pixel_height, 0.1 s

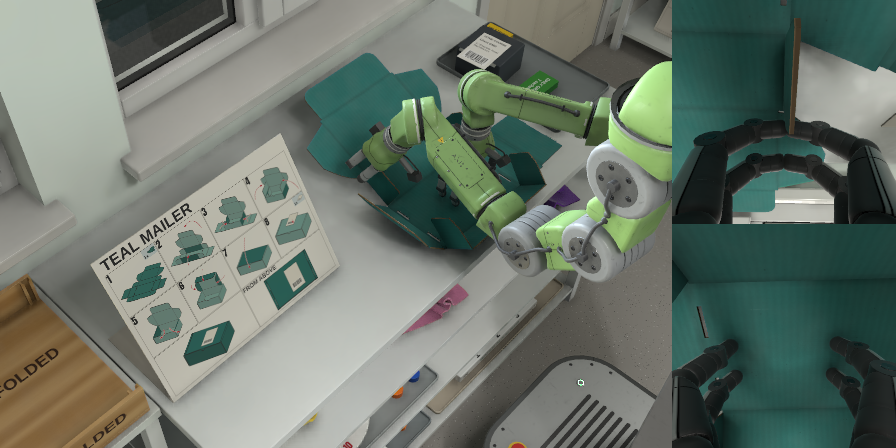R 271 1353 1270, -1 100 0, -71 -1 -71, 93, tips 19 -54 146, 18 55 147, -18 54 146, -18 -54 146. L 54 1296 1266, -38 85 38, -70 0 -71, 0, tips 18 8 130, 18 -4 130, -18 -6 130, -18 6 130. Base. Camera 1370, 0 76 65, 100 0 0

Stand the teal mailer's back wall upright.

R466186003500499499485t500500500i500492501m500500500r500506502 L374167084497500497500t500496498i500507496m500506497r500492497 B500500500
